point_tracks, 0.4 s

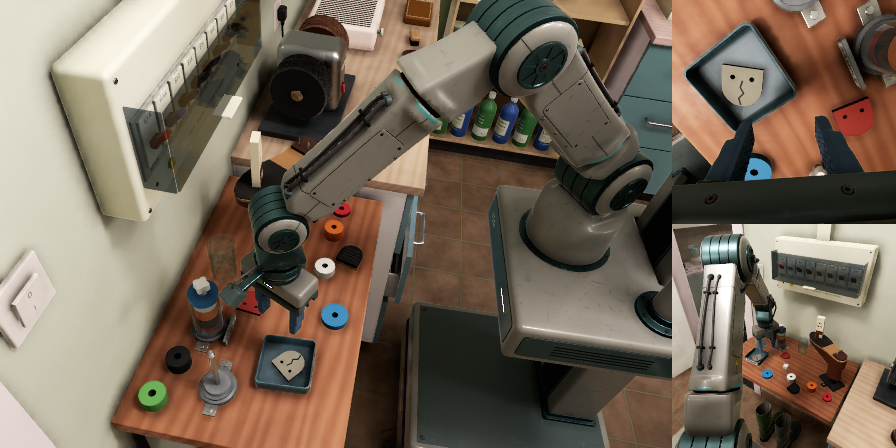R -90 146 837, -7 68 73, -81 -46 35, 54. Camera 790, 7 -68 -73
0: (278.0, 267.8, 0.749)
1: (296.7, 326.2, 0.824)
2: (261.1, 302.1, 0.850)

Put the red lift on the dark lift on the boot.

0: (259.7, 249.2, 0.802)
1: (281.8, 301.5, 0.883)
2: (242.4, 287.6, 0.896)
